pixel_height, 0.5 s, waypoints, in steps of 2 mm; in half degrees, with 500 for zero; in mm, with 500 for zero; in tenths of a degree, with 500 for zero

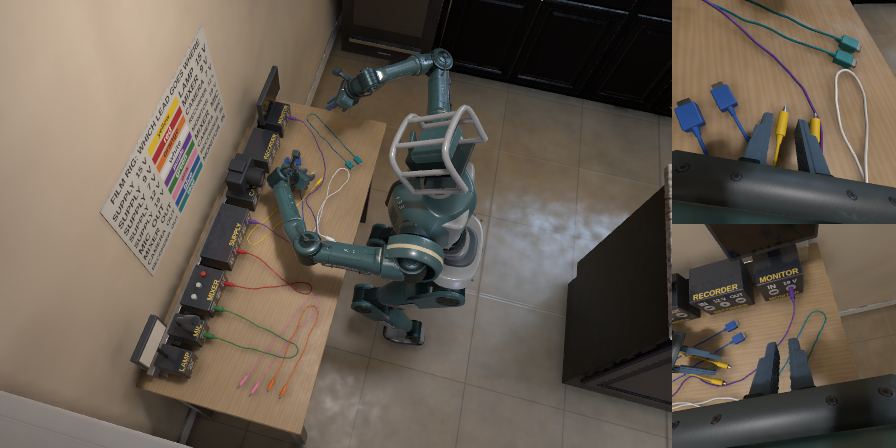R 4 1448 1218, -59 79 16, 26 0 97, 12. L -75 1617 1033, 45 71 55, 77 0 -64, 27. Base. Camera 2429, 2 89 45, 100 -2 0

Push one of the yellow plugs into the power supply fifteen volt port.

R329104491 L308175397500500500500 B500500500
